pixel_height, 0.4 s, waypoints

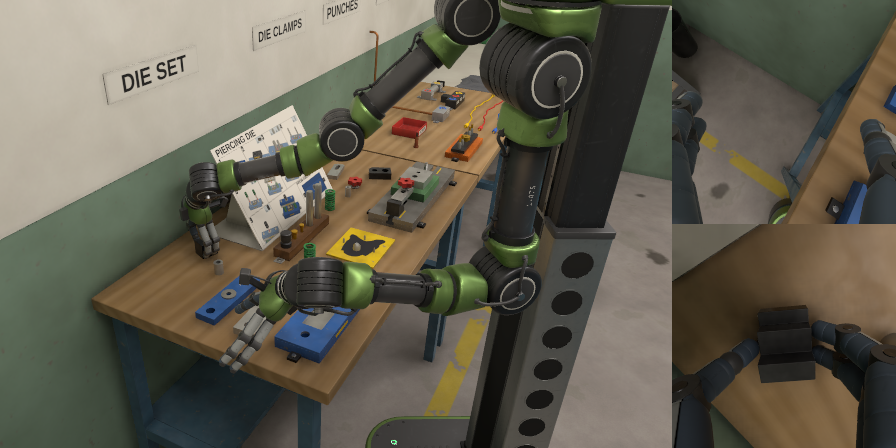R -332 845 1315, 5 100 4, 66 0 -75, 43, tips 0 -30 145, 12 30 147, -12 30 147. L -163 714 820, -67 74 -2, -3 0 100, 126, tips 0 75 145, 12 -74 147, -12 -74 147. Base. Camera 869, 1 50 86, 100 -3 0

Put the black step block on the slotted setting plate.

R203246022500500500477t500521494i500483495m500482496 L236332155501500499500 B500500501
